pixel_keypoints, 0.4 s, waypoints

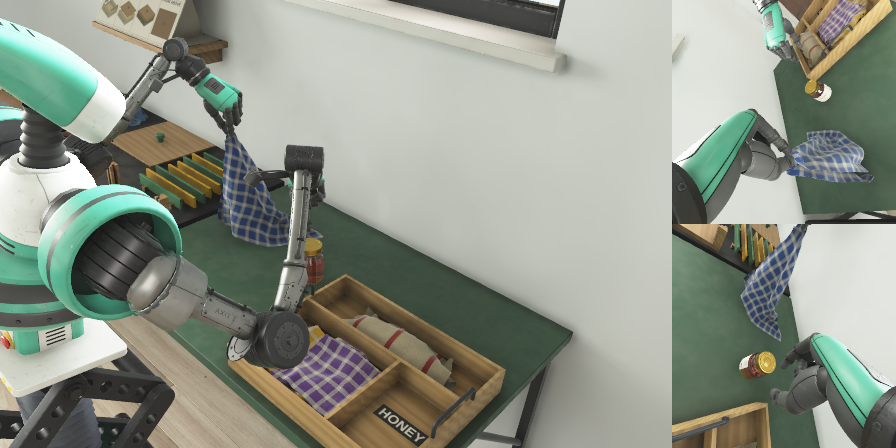R -66 -9 1312, 14 83 55, -19 -52 83, 20, tips 15 23 124, 15 71 126, 6 44 75, -10 40 66, -21 39 60. L -257 -224 1476, 14 67 73, -84 -31 44, 0, tips 14 -37 124, 17 -52 126, 7 -45 63, -10 -43 56, -22 -42 51. Base. Camera 888, 5 -85 -52

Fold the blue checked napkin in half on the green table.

R435428483448510479447494485t500499500i500500500m500500500r500500500l500500499 L369285464382345469388348469t502481493i504519491m500500501r500500500l501501500 B500500500
